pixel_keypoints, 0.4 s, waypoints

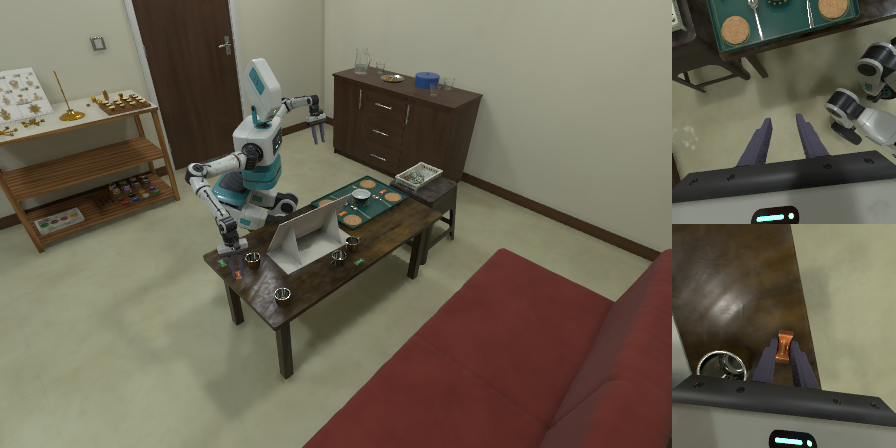R -452 229 1752, 4 87 49, -92 21 -32, 24. L -106 -535 2461, 14 90 41, -78 36 -51, 45. Base. Camera 1245, 2 -81 -59

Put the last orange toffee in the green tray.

R397525482404558481399559485 B500500500
